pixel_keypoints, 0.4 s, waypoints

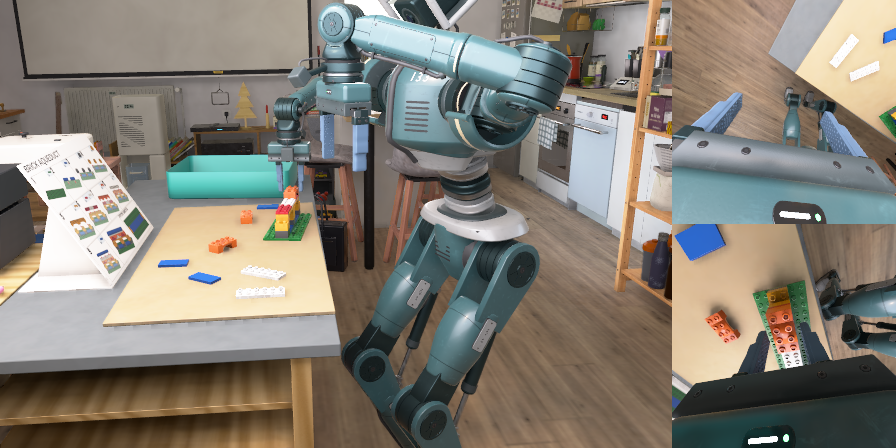R -123 -102 1672, 2 96 28, 100 1 -8, 44. L 12 -110 1009, 1 96 29, -42 -26 87, 110. Base. Camera 487, -2 -96 -29

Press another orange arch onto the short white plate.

R429366498419432497442431500 L506288500
